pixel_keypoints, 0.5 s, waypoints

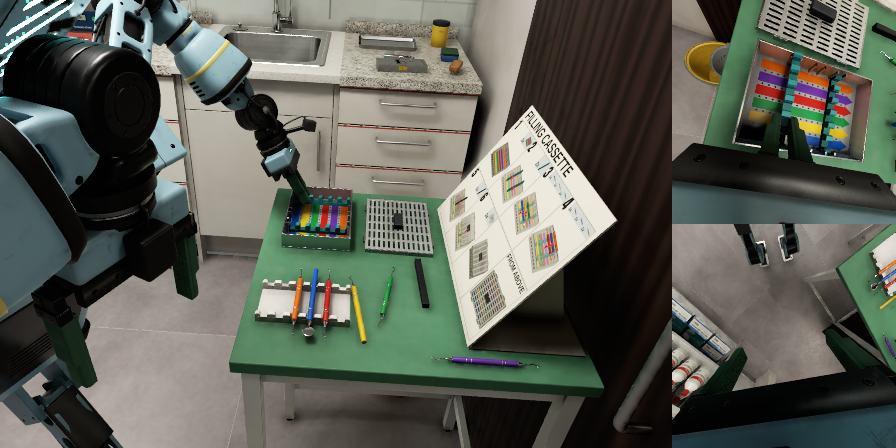R -174 88 454, -5 83 56, 48 -47 74, 110. L -69 -61 1136, 46 81 38, -4 44 -89, 11. Base. Camera 629, 5 -83 -56

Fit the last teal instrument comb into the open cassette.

R277476500 L441400494467469510469462500 B500500500
